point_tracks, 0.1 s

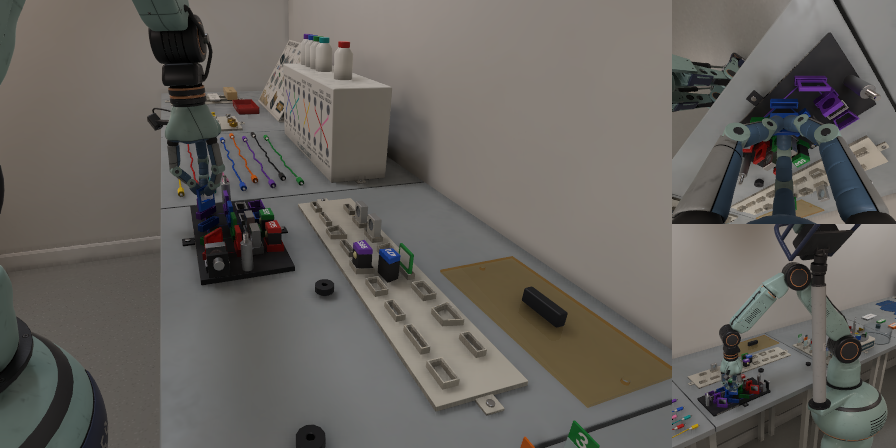R -246 -68 823, 3 92 40, 83 -25 50, 3, tips 0 -8 146, 7 3 147, -11 6 147. Base. Camera 393, 3 -90 -43
0: (190.9, 120.2, 0.775)
1: (195.4, 187.1, 0.817)
2: (207.5, 184.6, 0.829)
3: (0.000, -0.008, 0.146)
4: (0.007, 0.003, 0.147)
5: (-0.011, 0.006, 0.147)
base: (0.000, 0.000, 0.000)

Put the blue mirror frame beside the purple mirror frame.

0: (191.5, 121.5, 0.775)
1: (196.7, 188.1, 0.818)
2: (207.2, 185.9, 0.828)
3: (0.000, -0.004, 0.144)
4: (-0.001, 0.001, 0.143)
5: (-0.002, 0.001, 0.143)
